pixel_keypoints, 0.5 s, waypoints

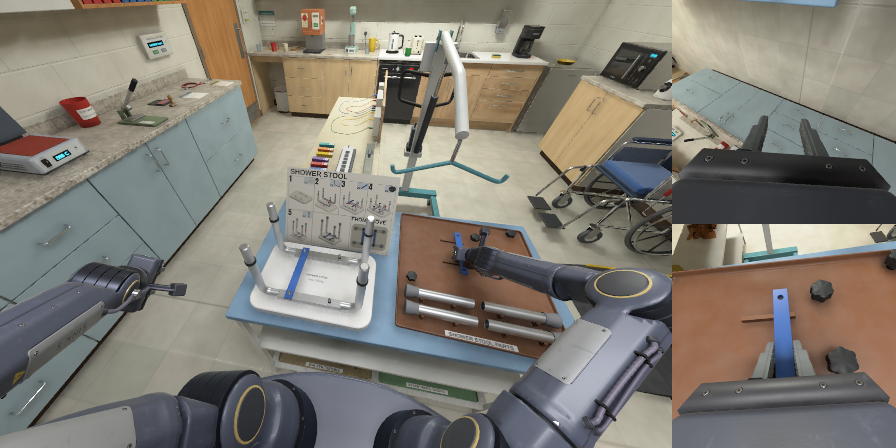R 483 112 886, 16 2 99, 97 16 -16, 25. L -457 140 575, -37 17 91, -23 94 -27, 45. Base. Camera 728, 0 -70 -71

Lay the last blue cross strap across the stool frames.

R638542484622537483627538488 L297586501 B500500500
